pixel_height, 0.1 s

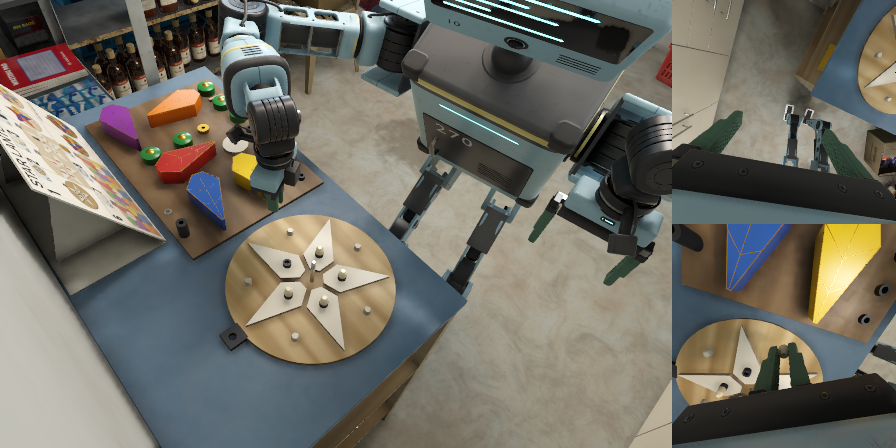R -55 701 588, 1 100 1, 29 -1 96, 14. L 412 545 388, 0 100 0, -80 0 60, 110. Base. Camera 784, 7 79 61, 100 -9 0

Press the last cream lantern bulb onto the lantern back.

R281226081499500500486 L572254238500500500500 B500500500
